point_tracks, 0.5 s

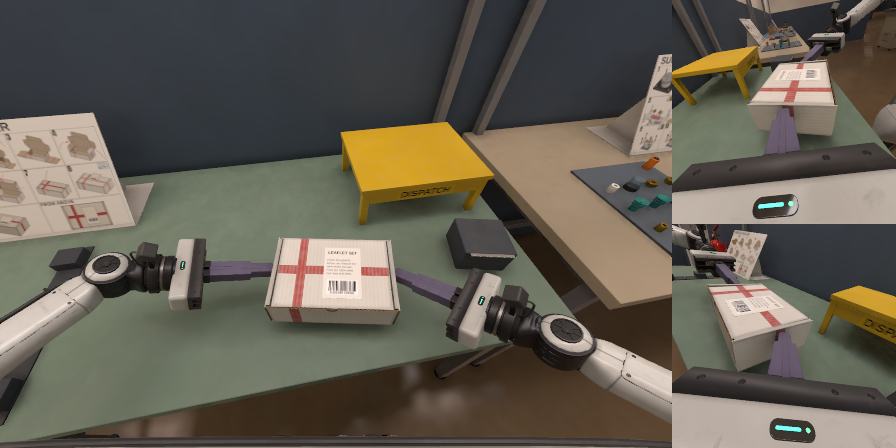R 134 108 537, -75 -24 62, 62 -61 50, 0. L -145 96 543, 92 3 39, 24 74 -62, 0. Base. Head 0 50. Camera 578, 0 -64 -76
0: (460.1, 300.0, 0.462)
1: (397.2, 278.6, 0.532)
2: (402.0, 271.8, 0.542)
10: (201.7, 271.0, 0.496)
11: (266.1, 273.0, 0.537)
12: (265.5, 264.9, 0.549)
base: (0.000, 0.000, 0.000)
head: (-0.001, 0.870)

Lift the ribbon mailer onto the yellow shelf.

0: (460.8, 295.0, 0.446)
1: (395.3, 274.1, 0.513)
2: (400.1, 267.0, 0.524)
10: (201.9, 265.6, 0.480)
11: (268.4, 268.2, 0.519)
12: (267.8, 259.9, 0.531)
head: (-0.003, 0.869)
